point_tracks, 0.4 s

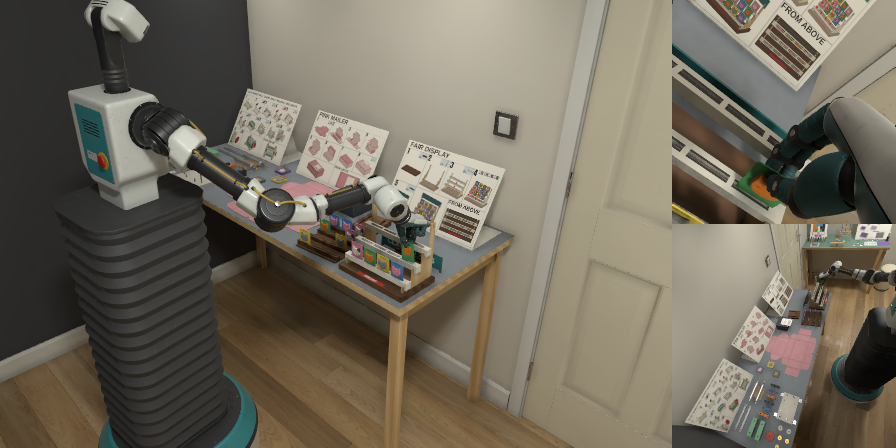R 215 55 1695, 5 84 54, 66 -44 61, 0, tips 15 40 124, 23 53 125, 7 51 125, -10 43 56, -22 42 51. Base. Camera 1798, 0 -88 -47
0: (407.0, 207.3, 1.629)
1: (404.5, 242.8, 1.689)
2: (408.4, 239.8, 1.701)
3: (0.015, 0.040, 0.124)
4: (0.023, 0.053, 0.125)
5: (0.007, 0.051, 0.125)
6: (-0.010, 0.043, 0.056)
7: (-0.022, 0.042, 0.051)
base: (0.000, 0.000, 0.000)

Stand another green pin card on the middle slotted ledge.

0: (407.4, 208.1, 1.629)
1: (403.7, 243.1, 1.690)
2: (407.6, 240.1, 1.702)
3: (0.015, 0.050, 0.120)
4: (0.022, 0.049, 0.124)
5: (0.006, 0.047, 0.123)
6: (-0.011, 0.043, 0.056)
